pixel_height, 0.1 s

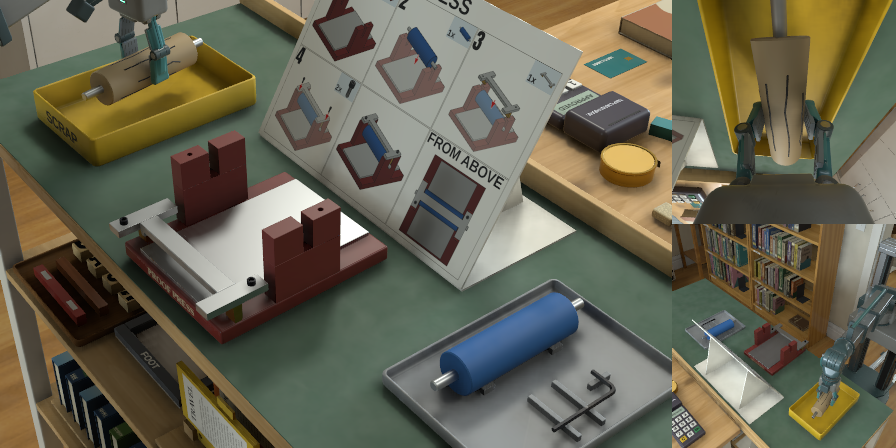R -266 761 1377, 0 100 0, -75 0 66, 48. Base. Camera 832, 0 60 80, 100 0 0

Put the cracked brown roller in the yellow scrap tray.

R144071060500516500490 B500500500
